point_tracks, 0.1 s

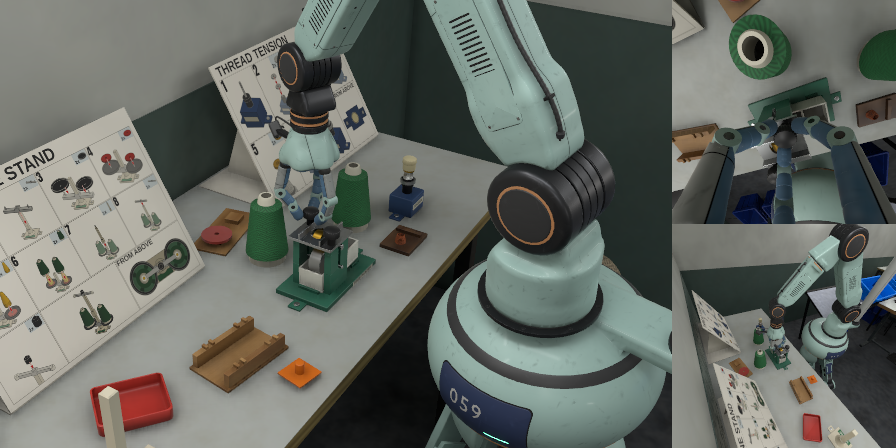R -44 -22 1342, -2 86 51, 98 -7 16, 25, tips 0 -17 148, 18 8 147, -22 13 147. Base. Camera 808, 3 -85 -52
0: (308.3, 143.1, 1.281)
1: (294.8, 210.5, 1.338)
2: (322.0, 208.5, 1.345)
3: (0.000, -0.017, 0.148)
4: (0.018, 0.008, 0.147)
5: (-0.022, 0.013, 0.147)
base: (0.000, 0.000, 0.000)

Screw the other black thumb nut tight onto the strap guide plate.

0: (308.9, 143.2, 1.281)
1: (301.3, 208.3, 1.345)
2: (316.9, 210.9, 1.338)
3: (0.000, -0.008, 0.142)
4: (0.002, 0.002, 0.140)
5: (-0.008, 0.005, 0.141)
